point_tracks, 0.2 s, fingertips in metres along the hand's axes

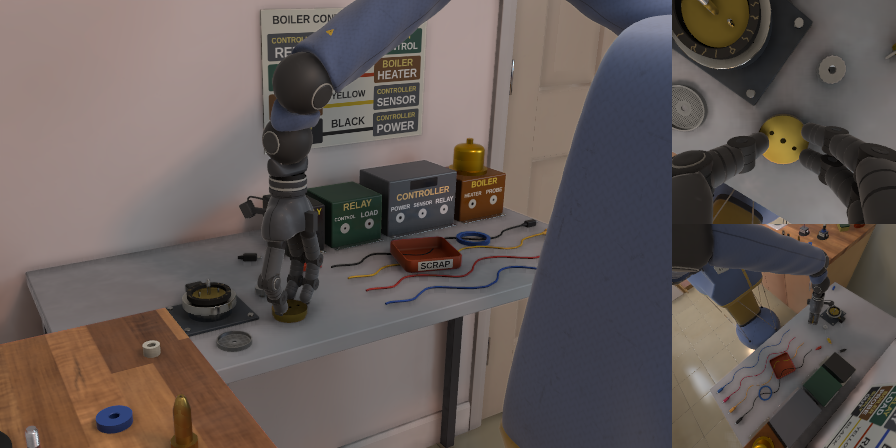R -77 119 1172, -1 94 33, 45 -29 84, 33, tips 0 -27 176, 15 28 178, -15 28 178. Camera 1295, 0 -94 -33
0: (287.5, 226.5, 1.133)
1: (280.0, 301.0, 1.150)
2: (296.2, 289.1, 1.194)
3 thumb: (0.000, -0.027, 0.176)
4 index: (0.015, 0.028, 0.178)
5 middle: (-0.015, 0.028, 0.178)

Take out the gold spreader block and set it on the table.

0: (287.5, 226.0, 1.132)
1: (282.4, 298.9, 1.156)
2: (294.1, 290.2, 1.188)
3 thumb: (0.000, -0.027, 0.174)
4 index: (0.015, 0.028, 0.176)
5 middle: (-0.015, 0.028, 0.176)
